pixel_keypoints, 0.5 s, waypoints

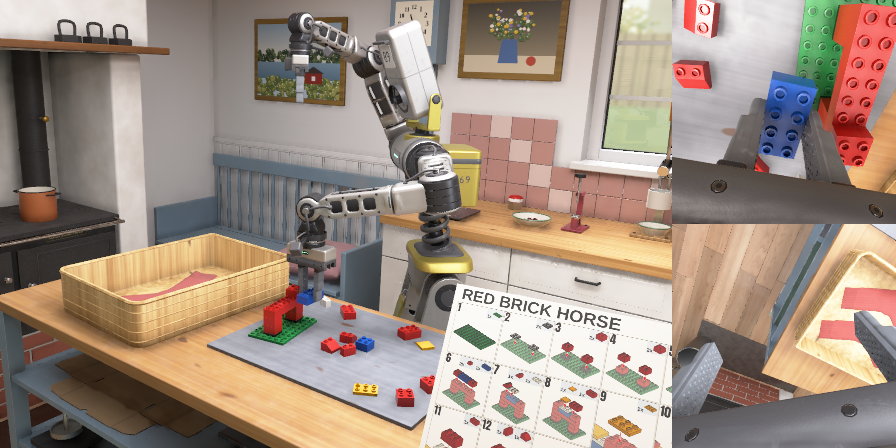R -107 -373 1817, -3 97 24, 5 24 -97, 110. L -60 164 1449, -3 97 25, -82 -17 55, 30. Base. Camera 618, 3 -97 -24

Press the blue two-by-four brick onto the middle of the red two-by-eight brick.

R464248500 L449511503444584496451586509 B500500500
